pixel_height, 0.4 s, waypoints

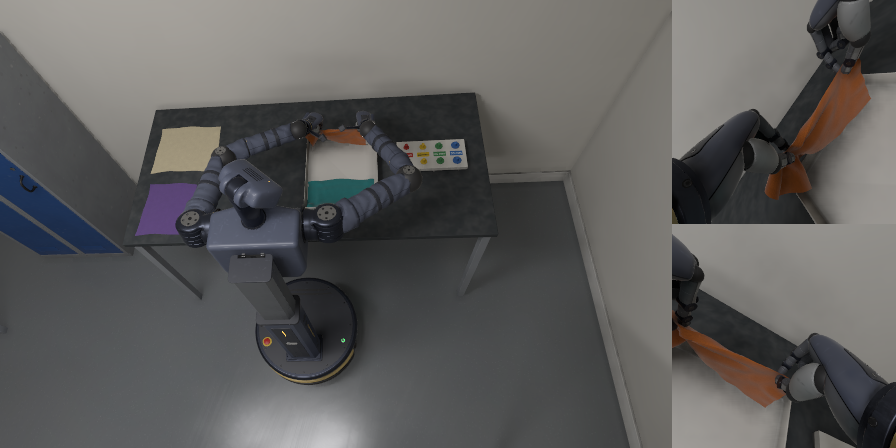R -50 1595 1296, -15 96 23, 2 -23 97, 0, tips 15 41 123, 17 54 123, 6 45 63, -11 43 56, -22 42 51. L -224 1595 1299, 1 97 25, -46 22 -86, 0, tips 16 -38 125, 16 -53 126, 6 -45 63, -10 -43 56, -22 -42 51. Base. Camera 1734, -8 88 46, 100 9 0

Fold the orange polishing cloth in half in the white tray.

R360135121500500500500t502516493i502485493m500500500r500500500l501500500 L320137119t500480493i502517494m500500500r499500499l500500500 B500500500
